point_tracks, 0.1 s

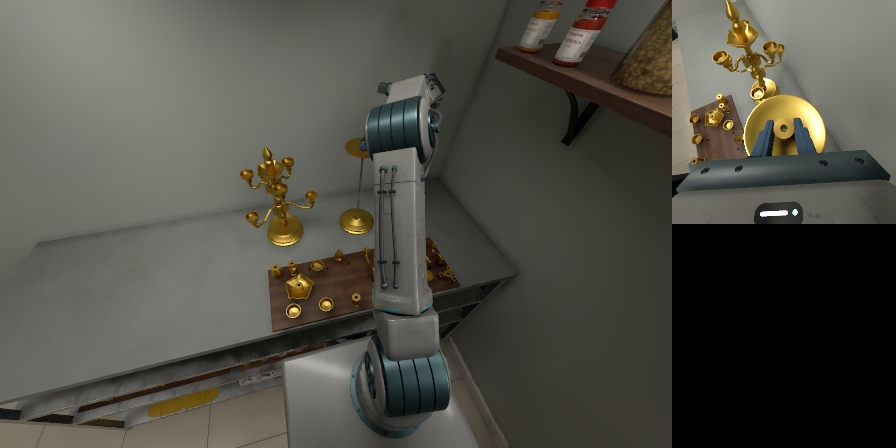R 89 -256 785, -68 41 61, 15 -74 66, 27. Base. Camera 784, 0 -66 -75
0: (394.2, 117.3, 0.712)
1: (362.5, 146.5, 0.769)
2: (363.5, 138.8, 0.800)
base: (0.000, 0.000, 0.000)

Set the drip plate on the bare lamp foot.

0: (394.1, 118.5, 0.712)
1: (362.7, 144.9, 0.780)
2: (363.2, 141.5, 0.793)
